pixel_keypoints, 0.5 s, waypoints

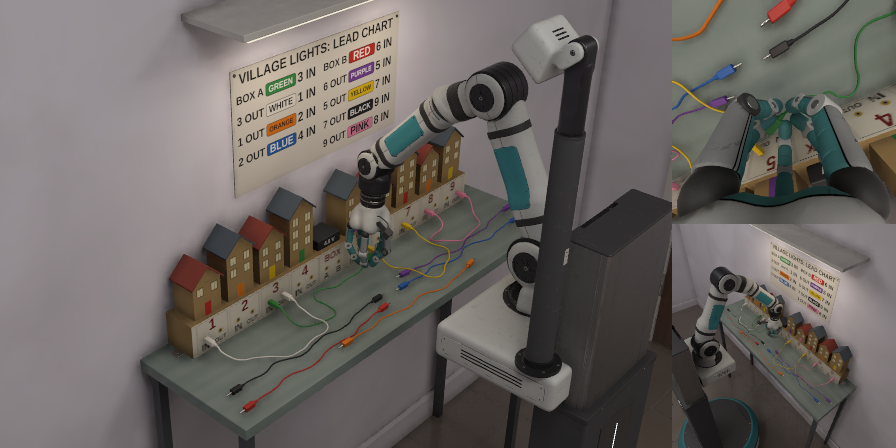R 74 85 2428, -7 89 45, -83 -30 46, 17, tips 0 -16 146, 16 -5 146, 9 13 146, -9 15 147, -16 -7 147. Base. Camera 2229, 1 -86 -50

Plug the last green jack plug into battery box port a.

R523494493527560499515560491t500500500i500499500m500500500r497485495l508513494
